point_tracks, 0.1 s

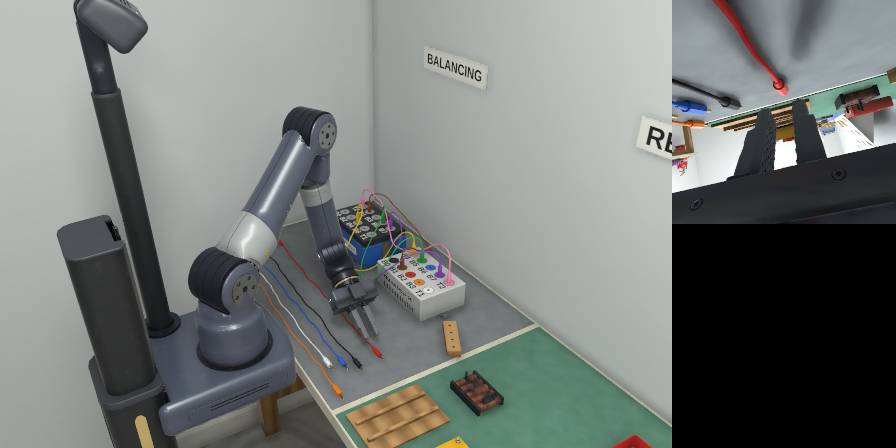R 80 257 1417, 40 84 -36, 88 -26 39, 18. Base. Camera 966, -4 -87 -49
0: (347.8, 286.9, 1.460)
1: (361.8, 334.3, 1.410)
2: (375.6, 329.0, 1.424)
base: (0.000, 0.000, 0.000)

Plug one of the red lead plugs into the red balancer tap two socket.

0: (352.0, 296.4, 1.451)
1: (366.5, 344.4, 1.401)
2: (380.2, 338.9, 1.416)
